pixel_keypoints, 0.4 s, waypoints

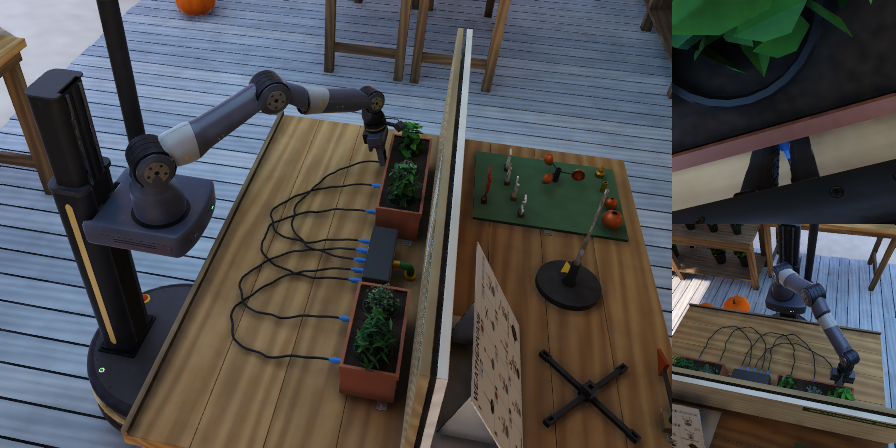R 152 -204 1999, 22 76 61, -19 65 -74, 12. Base. Camera 1222, 3 -74 -67

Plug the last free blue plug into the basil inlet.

R538356501546398503544410499 B500500500
